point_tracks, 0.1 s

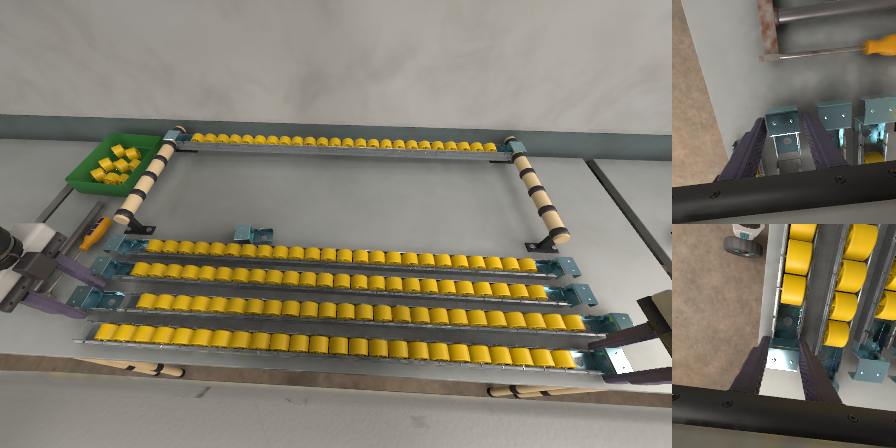R 465 236 450, 0 58 81, 6 -81 58, 40. L -488 144 514, 0 58 81, 4 -81 58, 51. Base. Head 3 54. Camera 524, 0 -58 -81
0: (682.4, 347.0, 0.353)
1: (616.8, 381.2, 0.433)
2: (597.8, 342.3, 0.467)
10: (26.5, 270.1, 0.416)
11: (95.7, 279.9, 0.535)
12: (74.0, 315.4, 0.493)
base: (0.000, 0.000, 0.000)
head: (0.050, 0.949)

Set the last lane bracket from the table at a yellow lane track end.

0: (682.3, 346.9, 0.353)
1: (614.9, 377.5, 0.436)
2: (599.2, 345.2, 0.465)
10: (25.9, 269.9, 0.415)
11: (95.2, 279.8, 0.534)
12: (73.7, 315.1, 0.493)
head: (0.052, 0.949)
